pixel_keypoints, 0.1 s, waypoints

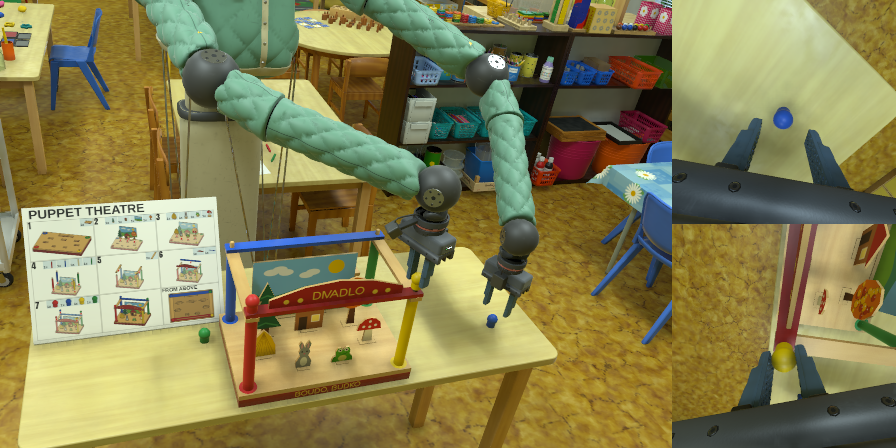R 168 109 1244, -10 84 53, -63 -46 62, 26. L 409 207 1537, -11 84 53, 68 45 -58, 50. Camera 1006, 11 -84 -53

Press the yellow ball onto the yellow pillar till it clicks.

R591510503583586510577578497 L671564500671631500648609500
